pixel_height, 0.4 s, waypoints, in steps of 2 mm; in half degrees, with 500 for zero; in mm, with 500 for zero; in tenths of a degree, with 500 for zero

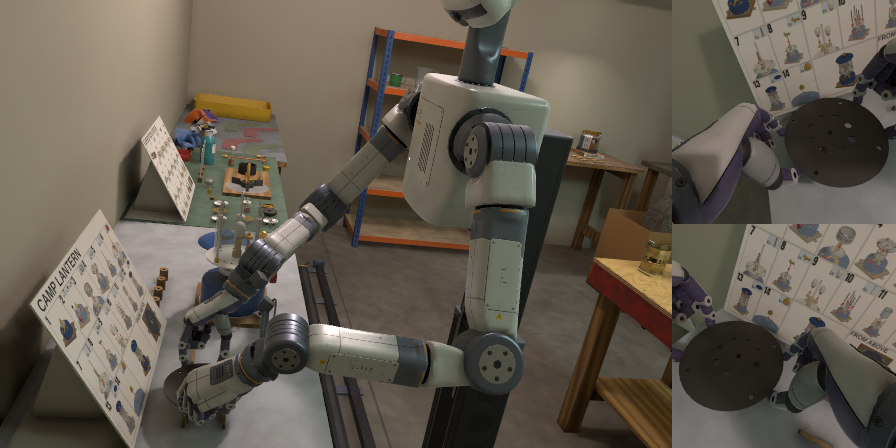R -160 659 978, 8 94 -33, -97 0 -24, 33, tips 14 14 125, 14 79 126, 7 44 75, -10 41 66, -21 39 59. L -125 658 839, -9 94 33, 97 0 25, 32, tips 14 -14 124, 15 -80 125, 6 -43 75, -10 -40 66, -21 -39 60. Base. Camera 1538, 5 33 94, 99 -15 0

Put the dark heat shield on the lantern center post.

R210320470499502500498t504502499i501499499m500499499r500500500l500500500 L212360470500502500498t504499500i501502501m499500500r500500499l500500500 B500500500
